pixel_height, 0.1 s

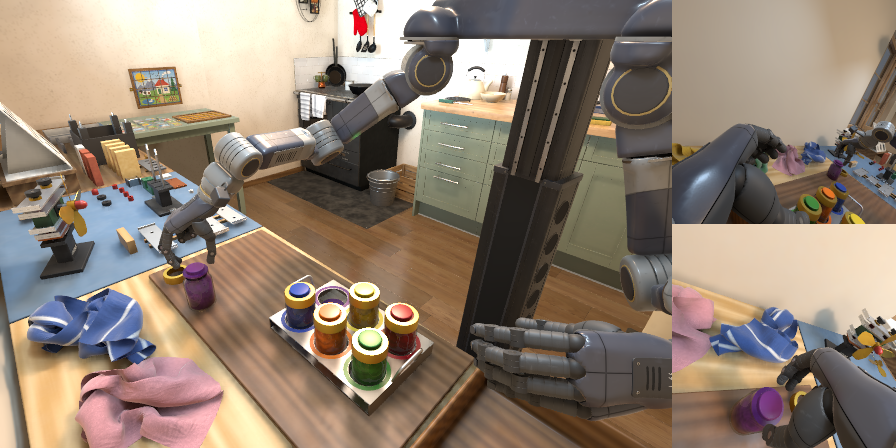R -294 400 600, -2 100 -1, -98 -2 -18, 49, tips 15 12 125, 23 77 126, 7 77 126, -10 43 56, -22 42 51. L 189 287 288, -60 38 71, 80 32 51, 76, tips 15 -1 124, 21 -93 126, 4 -92 125, -12 -92 121, -28 -94 108. Base. Camera 524, 0 47 88, 100 0 0

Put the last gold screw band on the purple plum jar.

R184249134500488500519t500491500i500511500m500512500r500497504l500498505 L506330237500500500501t500500500i500499500m500500500r500500500l500499499 B500500500
